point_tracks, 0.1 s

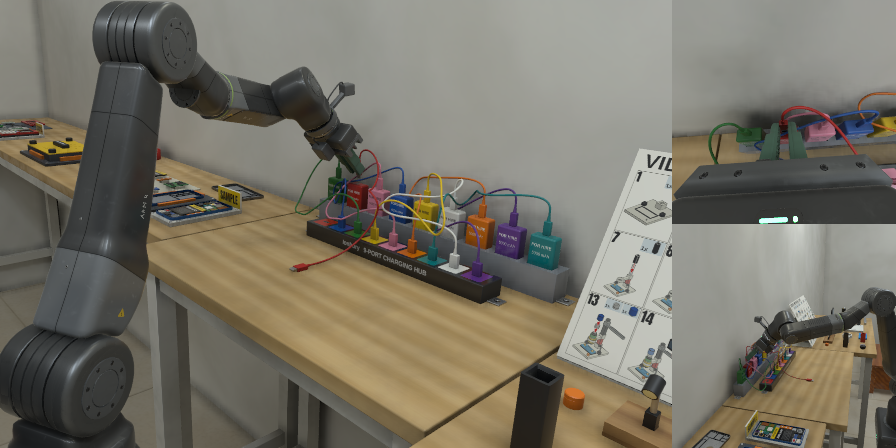R 40 -119 1231, 49 55 67, 68 24 -69, 11. Base. Camera 385, 4 -95 -29
0: (325.5, 128.5, 1.150)
1: (349.0, 165.1, 1.241)
2: (359.4, 167.6, 1.220)
base: (0.000, 0.000, 0.000)

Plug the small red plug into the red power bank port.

0: (325.6, 132.1, 1.152)
1: (350.8, 168.8, 1.239)
2: (357.5, 170.5, 1.225)
